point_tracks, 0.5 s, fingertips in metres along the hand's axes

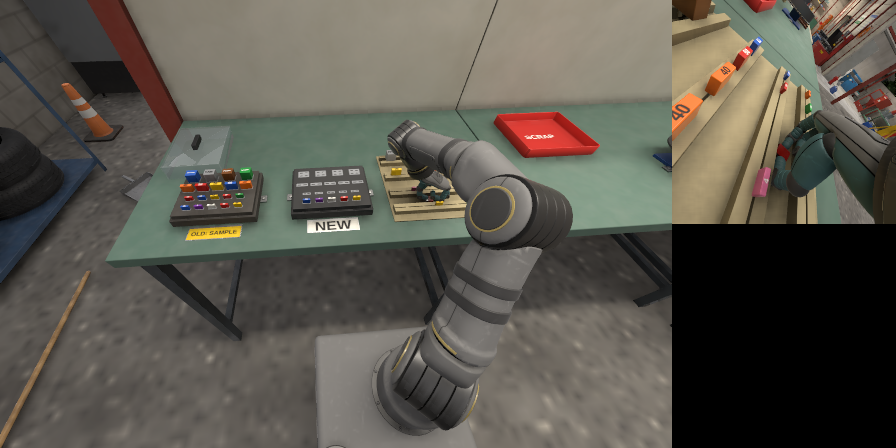R 261 -63 699, 0 62 78, 97 18 -14, 5, tips 14 26 90, 15 50 91, 6 36 59. Base. Camera 505, 0 -62 -78
0: (443.2, 165.8, 0.606)
1: (424.2, 199.5, 0.701)
2: (433.4, 201.0, 0.698)
3 thumb: (0.014, 0.026, 0.090)
4 index: (0.015, 0.050, 0.091)
5 middle: (0.006, 0.036, 0.059)
base: (0.000, 0.000, 0.000)

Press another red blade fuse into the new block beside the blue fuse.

0: (443.2, 166.3, 0.606)
1: (424.7, 200.0, 0.702)
2: (432.5, 201.2, 0.699)
3 thumb: (0.015, 0.029, 0.088)
4 index: (0.015, 0.048, 0.090)
5 middle: (0.005, 0.037, 0.055)
